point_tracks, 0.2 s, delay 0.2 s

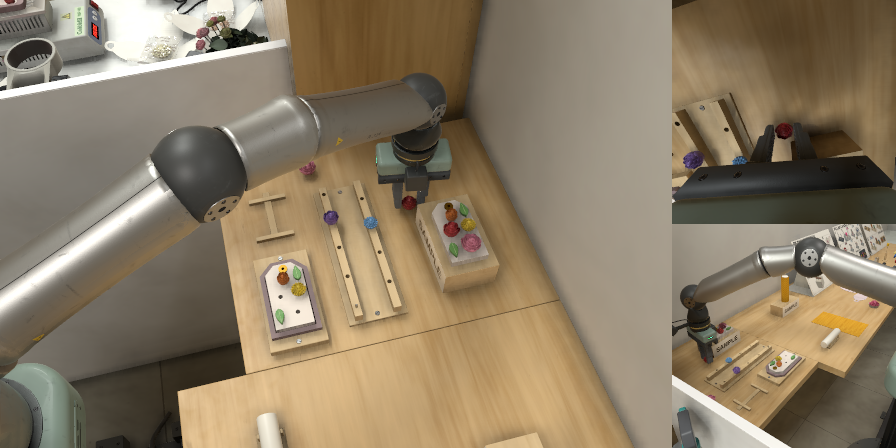R 122 -42 1072, 3 57 82, 100 -7 1, 27. Camera 1684, -4 -57 -82
0: (412.8, 150.0, 0.973)
1: (394.1, 199.0, 1.071)
2: (422.3, 197.0, 1.072)

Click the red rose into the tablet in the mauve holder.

0: (413.2, 146.4, 0.967)
1: (398.6, 195.8, 1.065)
2: (418.4, 194.4, 1.065)
